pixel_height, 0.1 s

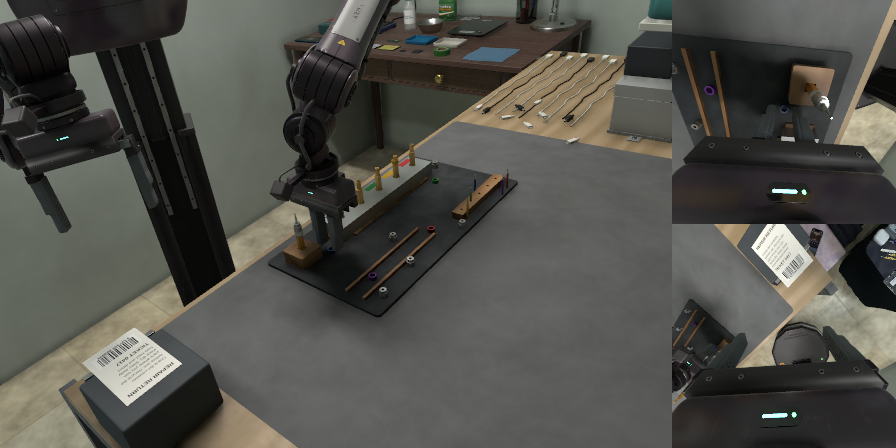R -348 319 594, 12 99 -13, -98 10 -15, 110. L -78 508 744, 0 100 0, -76 0 66, 24. Base. Camera 539, -7 54 84, 99 13 0

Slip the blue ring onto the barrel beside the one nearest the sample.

R105209221 L330243022500500500500 B500500500
